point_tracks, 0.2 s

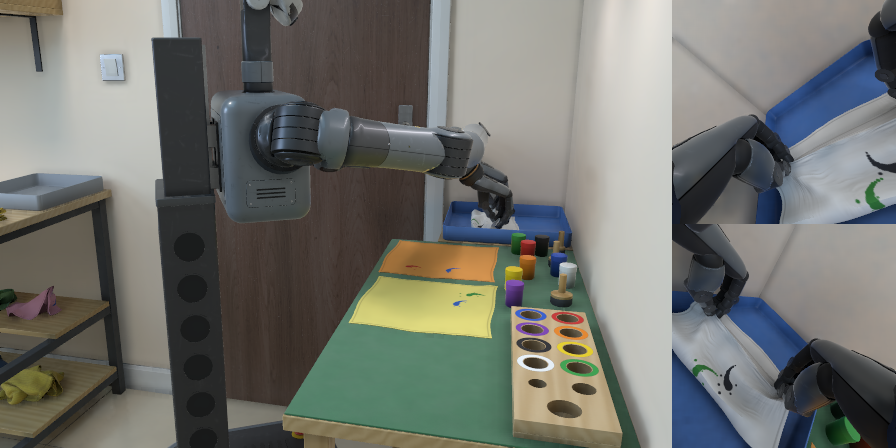R 414 -9 1609, 11 95 31, 99 -12 3, 0, tips 18 49 119, 24 55 124, 6 57 125, -13 50 121. L 454 -53 1775, 10 95 31, -99 9 6, 0, tips 16 -47 120, 24 -56 125, 6 -57 124, -13 -50 121. Base. Camera 1220, -1 -97 -26
0: (492.6, 175.0, 1.571)
1: (490.1, 220.2, 1.608)
2: (497.6, 219.2, 1.609)
3: (0.018, 0.049, 0.119)
4: (0.024, 0.055, 0.124)
5: (0.006, 0.057, 0.125)
6: (-0.013, 0.050, 0.121)
10: (492.0, 163.7, 1.739)
11: (489.6, 204.8, 1.776)
12: (496.6, 204.1, 1.775)
13: (0.016, -0.047, 0.120)
14: (0.024, -0.056, 0.125)
15: (0.006, -0.057, 0.124)
16: (-0.013, -0.050, 0.121)
base: (0.000, 0.000, 0.000)

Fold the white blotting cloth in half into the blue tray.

0: (495.0, 177.3, 1.573)
1: (492.7, 222.4, 1.609)
2: (500.3, 221.5, 1.609)
3: (0.023, 0.075, 0.103)
4: (0.022, 0.033, 0.113)
5: (0.006, 0.044, 0.118)
10: (494.6, 165.7, 1.740)
11: (492.4, 206.8, 1.776)
12: (499.4, 206.2, 1.774)
13: (0.022, -0.076, 0.103)
14: (0.022, -0.032, 0.112)
15: (0.006, -0.045, 0.119)
